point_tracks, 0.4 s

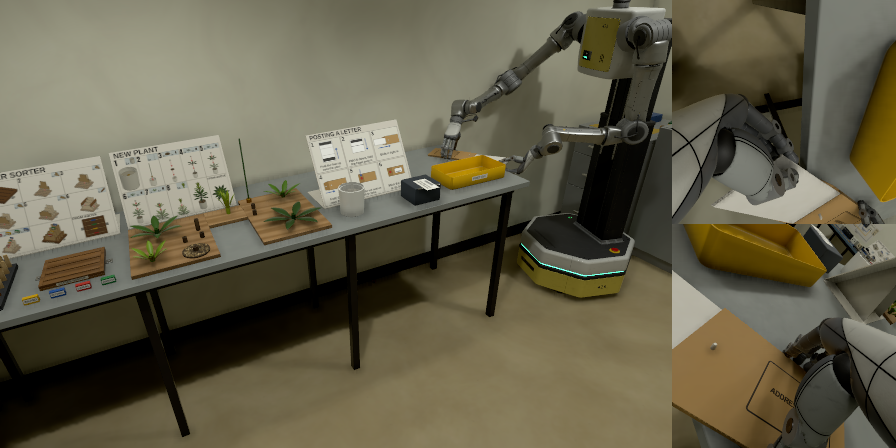R 586 -360 2219, -1 88 48, -51 41 -75, 104, tips 8 -14 131, 25 112 135, 6 112 135, -11 110 131. L 781 -285 2070, -83 -17 53, -8 -90 -43, 1, tips 17 -43 133, 26 -60 135, 7 -60 134, -11 -71 130. Base. Camera 1530, -5 -88 -47
0: (453.8, 128.9, 2.161)
1: (454.3, 148.6, 2.266)
2: (446.7, 155.7, 2.173)
3: (0.008, -0.014, 0.131)
4: (0.025, 0.112, 0.135)
5: (0.006, 0.112, 0.135)
6: (-0.011, 0.110, 0.131)
10: (527.3, 165.2, 2.007)
11: (500.4, 160.5, 2.065)
12: (500.1, 164.8, 2.074)
13: (0.017, -0.043, 0.133)
14: (0.026, -0.060, 0.135)
15: (0.007, -0.060, 0.134)
16: (-0.011, -0.071, 0.130)
base: (0.000, 0.000, 0.000)

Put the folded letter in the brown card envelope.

0: (453.7, 129.5, 2.162)
1: (454.1, 149.3, 2.264)
2: (447.0, 156.1, 2.177)
3: (0.005, -0.005, 0.133)
4: (0.025, 0.103, 0.138)
5: (0.006, 0.110, 0.135)
6: (-0.011, 0.106, 0.131)
10: (533.8, 165.9, 1.991)
11: (506.9, 158.2, 2.046)
12: (506.0, 168.0, 2.065)
13: (0.015, -0.027, 0.134)
14: (0.026, -0.073, 0.136)
15: (0.007, -0.074, 0.135)
16: (-0.011, -0.084, 0.131)
